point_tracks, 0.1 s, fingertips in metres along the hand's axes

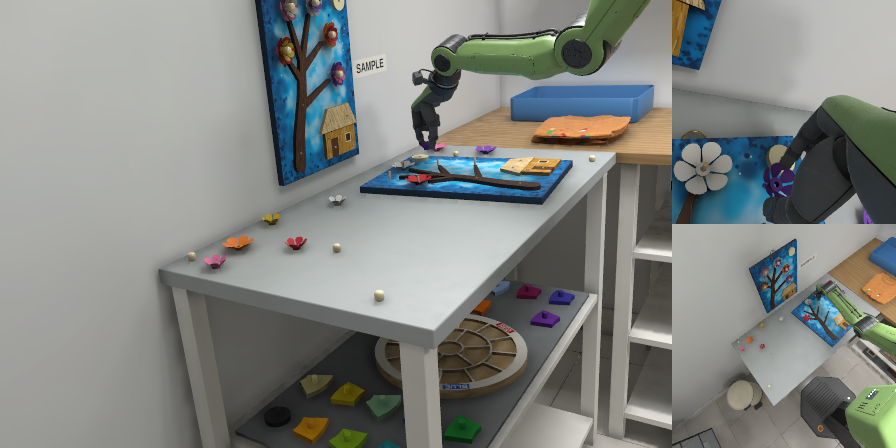R 207 -188 1468, 10 94 32, -34 -27 90, 18, tips 15 23 124, 15 69 125, 7 44 72, -10 40 63. Base. Camera 379, -10 -94 -32
0: (422.7, 87.9, 1.429)
1: (429.5, 142.2, 1.450)
2: (421.7, 139.6, 1.485)
3 thumb: (0.015, 0.023, 0.124)
4 index: (0.015, 0.069, 0.125)
5 middle: (0.007, 0.044, 0.072)
6 ring: (-0.010, 0.040, 0.063)
base: (0.000, 0.000, 0.000)

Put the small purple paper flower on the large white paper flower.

0: (423.4, 87.7, 1.429)
1: (430.0, 141.9, 1.451)
2: (422.5, 139.4, 1.484)
3 thumb: (0.015, 0.025, 0.124)
4 index: (0.015, 0.068, 0.125)
base: (0.000, 0.000, 0.069)
